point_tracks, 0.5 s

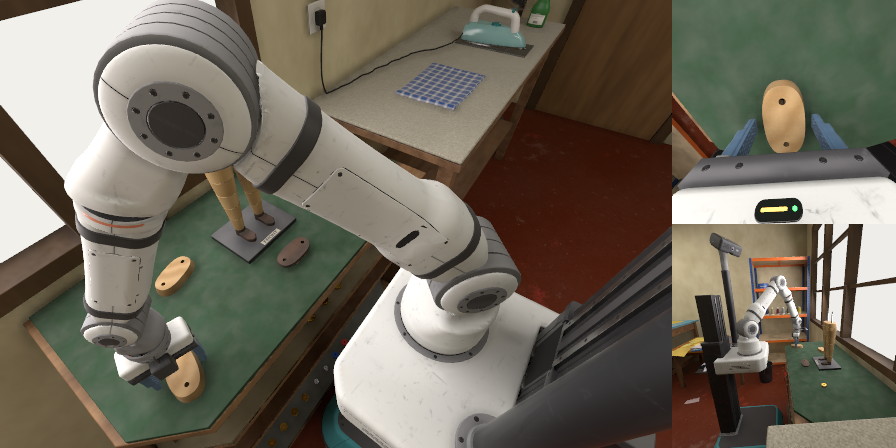R -300 277 624, 2 66 75, 81 -45 38, 78. Base. Camera 1443, -2 -66 -75
0: (150.4, 343.1, 0.534)
1: (152.3, 383.8, 0.605)
2: (202.9, 352.0, 0.642)
base: (0.000, 0.000, 0.000)

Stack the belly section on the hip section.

0: (152.8, 344.9, 0.540)
1: (160.7, 380.9, 0.616)
2: (198.4, 357.1, 0.644)
